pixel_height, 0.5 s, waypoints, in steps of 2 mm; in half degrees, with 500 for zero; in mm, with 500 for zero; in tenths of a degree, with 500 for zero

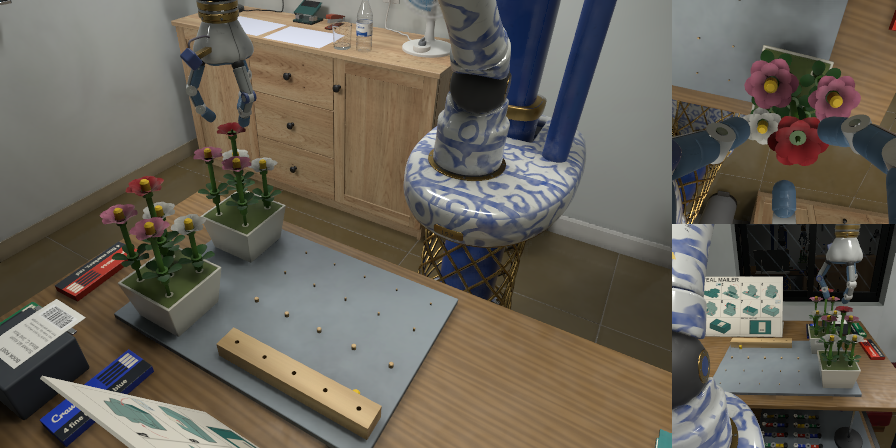R -177 340 773, -1 100 0, -66 0 75, 53, tips 0 -35 147, 30 17 147, -30 17 147. Base. Camera 1426, 0 60 80, 100 1 0

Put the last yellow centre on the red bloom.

R281204500482565504500t500501500i500500500m500500500
